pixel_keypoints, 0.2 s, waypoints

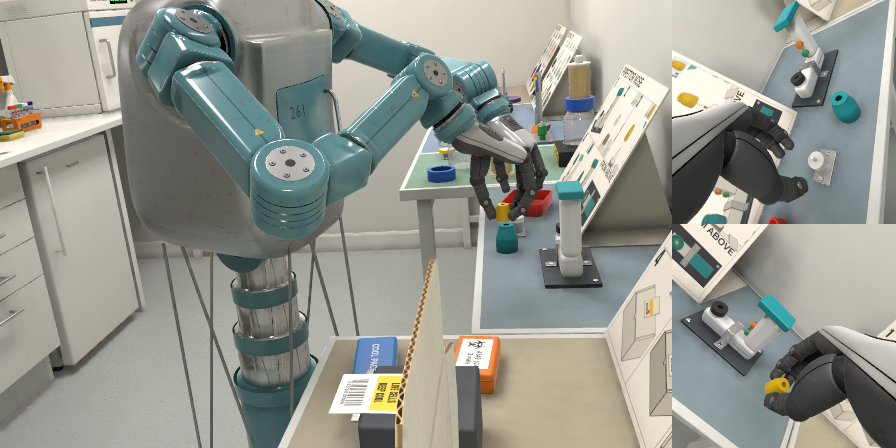R 247 -21 1068, 11 95 29, 98 -6 -20, 14, tips 16 31 124, 24 60 125, 6 60 125. L 344 -69 1373, 11 95 29, -62 -16 77, 37, tips 15 -21 124, 24 -73 125, 6 -72 125. Base. Camera 450, -11 -95 -29

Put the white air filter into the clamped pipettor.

R661358500658479499672477502t501512497i499493498m500494497 L675362489667453488689458491t500500500m500500500 B500500500
